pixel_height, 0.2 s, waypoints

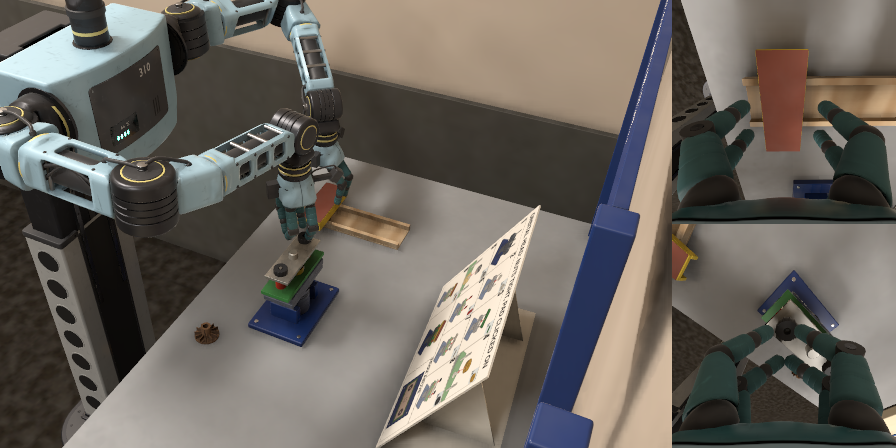R -66 862 1041, 0 100 0, 35 0 -94, 20, tips 18 -18 130, 19 18 131, -19 8 127, -19 -7 127. L -16 962 1307, 0 100 -1, 90 0 -44, 70, tips 19 43 131, 19 -43 131, -19 -43 131, -19 43 131. Base. Camera 1035, 1 63 78, 100 -1 0

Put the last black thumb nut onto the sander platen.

R298228175500437500509t500495500i500504500m500510502r500489502 L323189073500500500501i500500500m500499500r500501500 B500500500
